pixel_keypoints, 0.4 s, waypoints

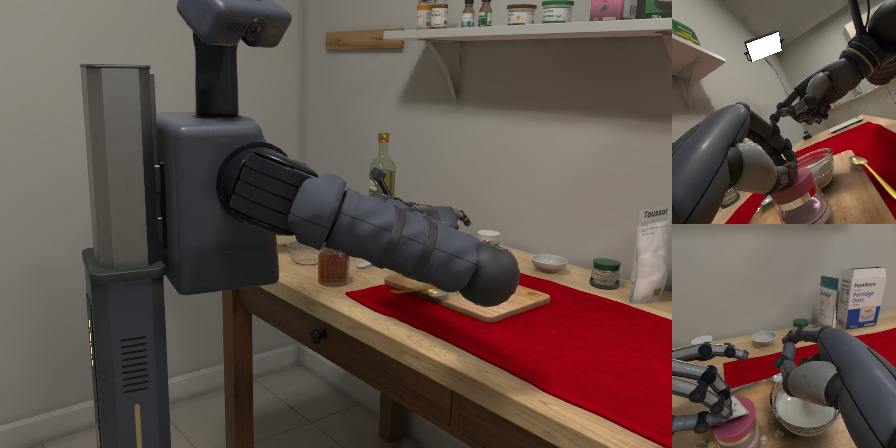R 221 28 1385, 24 49 84, 95 -31 -9, 0, tips 33 78 94, 29 110 121, 5 41 64, -10 38 59, -22 37 55. L 185 35 1453, 42 69 -59, -43 72 54, 0, tips 15 -38 124, 21 -50 123, 5 -50 122, -13 -110 121, -30 -107 101. Base. Camera 1230, 2 -97 -23

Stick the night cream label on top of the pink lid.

R578512497578547502586541503t501500500i500500500m500500501r499500500l500500500 L564463500581525499586516499t500493498i499505498m500504498r500501500l500499500
